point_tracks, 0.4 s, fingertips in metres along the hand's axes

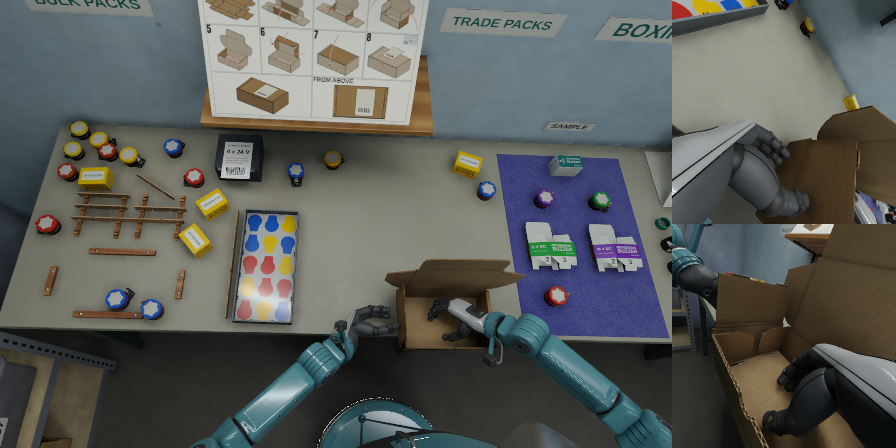R 259 255 1076, -41 52 75, -51 -81 29, 40, tips 15 19 125, 21 74 126, 4 75 125. L 127 227 1028, 97 -9 21, 23 30 -92, 52, tips 16 -13 124, 21 -80 126, 4 -80 125. Base. Camera 1095, 5 -40 -92
0: (469.9, 307.2, 0.986)
1: (446.0, 336.1, 1.067)
2: (432.0, 314.8, 1.084)
3 thumb: (0.015, 0.019, 0.125)
4 index: (0.021, 0.074, 0.126)
5 middle: (0.004, 0.075, 0.125)
10: (339.4, 325.5, 1.003)
11: (393.8, 326.3, 0.995)
12: (383.3, 310.9, 1.062)
13 thumb: (0.016, -0.013, 0.124)
14 index: (0.021, -0.080, 0.126)
15 middle: (0.004, -0.080, 0.125)
base: (0.000, 0.000, 0.000)

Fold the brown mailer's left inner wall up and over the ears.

0: (467.9, 308.5, 0.997)
1: (445.9, 339.3, 1.075)
2: (430.7, 316.7, 1.096)
5 middle: (0.002, 0.084, 0.129)
10: (354.2, 325.5, 0.979)
11: (407.1, 325.5, 1.000)
12: (390.4, 312.2, 1.062)
13 thumb: (0.015, -0.014, 0.124)
15 middle: (0.004, -0.081, 0.125)
